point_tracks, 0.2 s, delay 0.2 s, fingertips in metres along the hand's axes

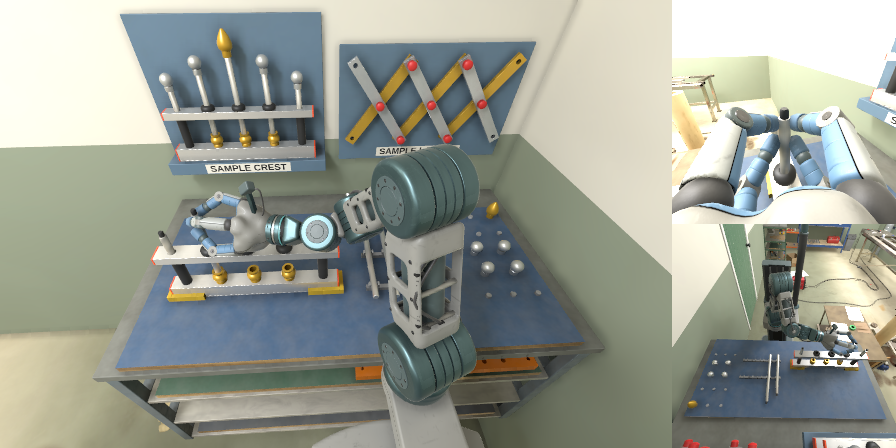R -281 -2 627, -98 -8 21, 20 7 98, 21, tips 0 -19 156, 20 0 156, 0 21 156, -18 0 156. Base. Head -4 43. Camera 683, 0 -73 -68
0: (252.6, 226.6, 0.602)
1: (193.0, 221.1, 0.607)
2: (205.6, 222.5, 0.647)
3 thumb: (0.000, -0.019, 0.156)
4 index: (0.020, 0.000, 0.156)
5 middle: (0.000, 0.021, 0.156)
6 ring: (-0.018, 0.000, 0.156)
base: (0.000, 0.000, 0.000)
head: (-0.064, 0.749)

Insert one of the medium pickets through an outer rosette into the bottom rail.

0: (254.4, 232.8, 0.614)
1: (198.2, 227.6, 0.626)
2: (205.9, 228.2, 0.651)
3 thumb: (0.001, 0.003, 0.144)
4 index: (-0.019, -0.001, 0.127)
5 middle: (0.004, -0.016, 0.131)
6 ring: (0.017, -0.001, 0.131)
